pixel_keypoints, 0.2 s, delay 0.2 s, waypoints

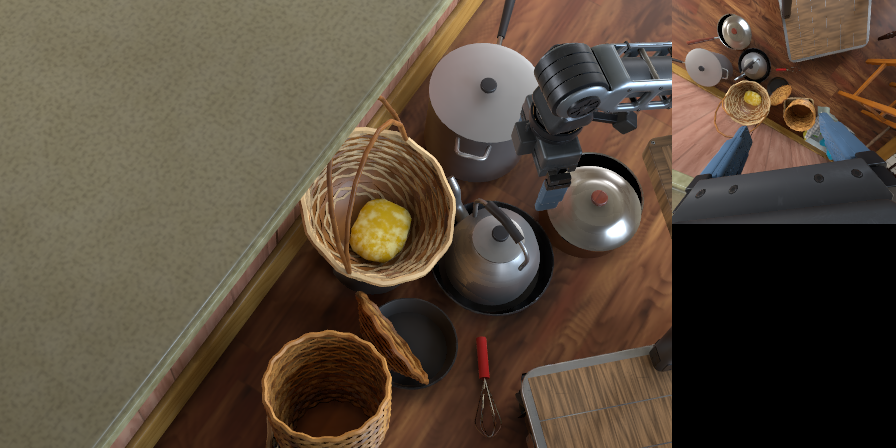R 272 -75 1493, -1 42 91, 18 90 -41, 94. Camera 2257, 2 -41 -91

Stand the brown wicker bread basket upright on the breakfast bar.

R679369558661385554671487551
